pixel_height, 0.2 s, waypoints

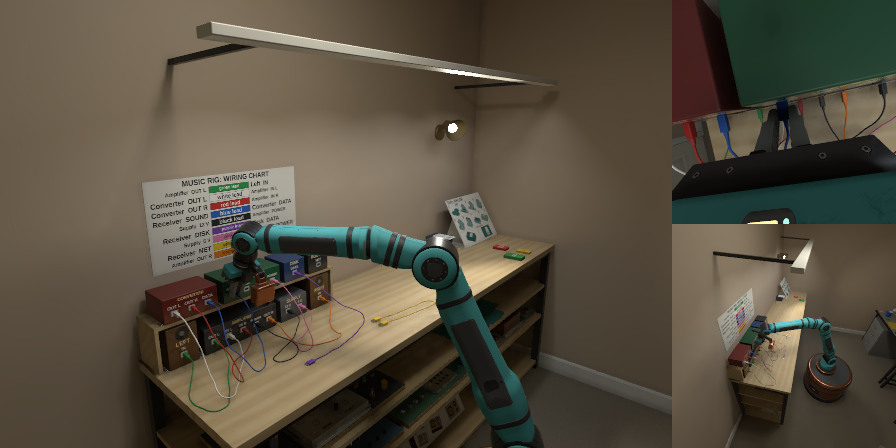R -335 539 1294, -31 90 30, 69 0 72, 15. Camera 733, 0 24 97, 100 1 0

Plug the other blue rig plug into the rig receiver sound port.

R235291192501500501485
